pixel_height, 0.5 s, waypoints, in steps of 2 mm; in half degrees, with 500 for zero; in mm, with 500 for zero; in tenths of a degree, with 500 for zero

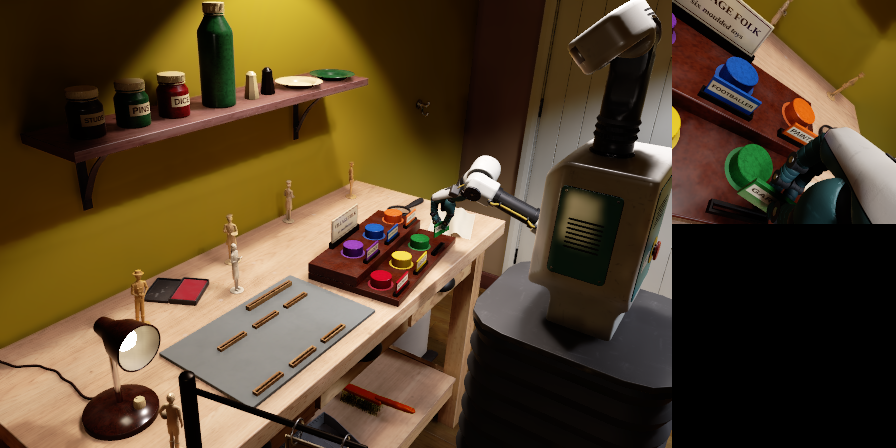R 320 694 1519, 2 99 10, -70 -6 72, 0, tips 15 40 125, 24 54 126, 6 54 126, -10 43 56, -22 42 51. Base. Camera 1684, 1 42 91, 100 -2 0

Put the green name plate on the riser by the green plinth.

R439233479500468500500t502511497i499495498m500495498r500500500l500500500 B500500500
